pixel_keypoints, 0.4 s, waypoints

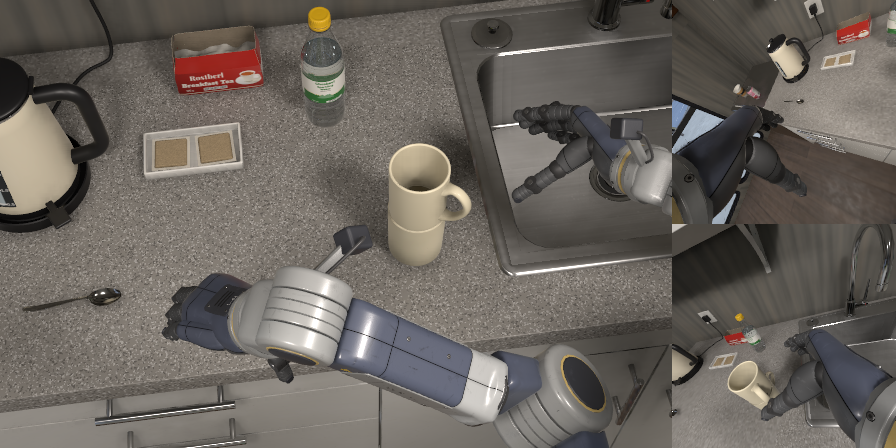R 229 -85 1208, -78 24 57, 14 -83 54, 96, tips 15 -12 123, 21 106 124, 4 106 125, -13 107 122, -28 103 103. L -98 120 1020, 3 54 84, 79 50 -36, 96, tips 15 12 123, 21 -106 124, 4 -106 125, -13 -107 122, -28 -104 102. Camera 1212, -3 -54 -84

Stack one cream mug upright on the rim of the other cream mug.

done
